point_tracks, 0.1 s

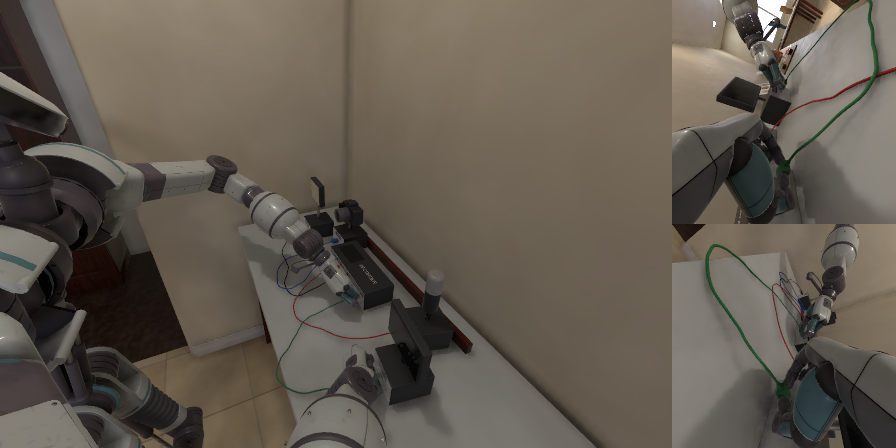R 103 410 808, 56 57 60, -27 -56 79, 6, tips 25 39 133, 27 74 135, 9 56 78. L 62 263 1056, 58 65 49, -38 -31 87, 6, tips 23 -39 132, 27 -75 135, 9 -56 78. Base. Camera 805, -1 -86 -51
0: (349.6, 362.3, 0.736)
1: (375.1, 380.4, 0.797)
2: (371.5, 371.0, 0.818)
3: (0.025, 0.039, 0.133)
4: (0.027, 0.074, 0.135)
5: (0.009, 0.056, 0.078)
10: (332.4, 279.0, 0.998)
11: (350.9, 296.1, 1.068)
12: (354.2, 300.0, 1.045)
13: (0.023, -0.039, 0.132)
14: (0.027, -0.075, 0.135)
15: (0.009, -0.056, 0.078)
base: (0.000, 0.000, 0.000)

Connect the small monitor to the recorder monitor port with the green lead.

0: (350.0, 363.2, 0.736)
1: (375.1, 380.0, 0.800)
2: (372.3, 372.8, 0.816)
3: (0.026, 0.047, 0.129)
4: (0.028, 0.066, 0.131)
10: (332.6, 279.1, 0.999)
11: (351.5, 296.6, 1.066)
12: (354.0, 299.6, 1.049)
13: (0.024, -0.046, 0.129)
14: (0.028, -0.067, 0.131)
15: (0.009, -0.057, 0.078)
